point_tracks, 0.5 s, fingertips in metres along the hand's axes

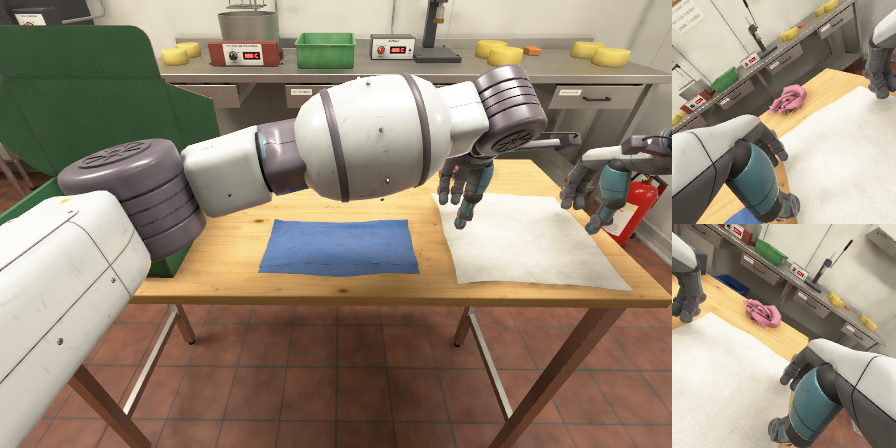R 469 -23 623, 0 79 61, 7 -61 79, 56, tips 21 20 153, 30 96 155, 6 97 154. L 233 -33 635, 0 79 61, -6 61 -79, 57, tips 21 -19 154, 30 -96 155, 6 -96 155. Base. Head 0 37. Camera 412, 0 -80 -60
0: (614.8, 152.8, 0.550)
1: (592.8, 223.3, 0.593)
2: (571.5, 200.0, 0.654)
3 thumb: (0.021, 0.020, 0.153)
4 index: (0.030, 0.096, 0.155)
5 middle: (0.006, 0.097, 0.154)
10: (471.3, 148.2, 0.562)
11: (460.2, 217.8, 0.605)
12: (451.0, 195.4, 0.665)
13 thumb: (0.021, -0.019, 0.154)
14 index: (0.030, -0.096, 0.155)
15 middle: (0.006, -0.096, 0.155)
base: (0.000, 0.000, 0.000)
head: (-0.001, 0.650)

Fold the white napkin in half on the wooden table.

0: (606.7, 166.7, 0.566)
1: (585.8, 234.4, 0.609)
2: (565.7, 210.6, 0.669)
4 index: (0.030, 0.097, 0.155)
10: (473.0, 163.7, 0.579)
11: (462.6, 230.2, 0.622)
12: (453.7, 207.3, 0.683)
13 thumb: (0.021, -0.019, 0.153)
15 middle: (0.006, -0.097, 0.155)
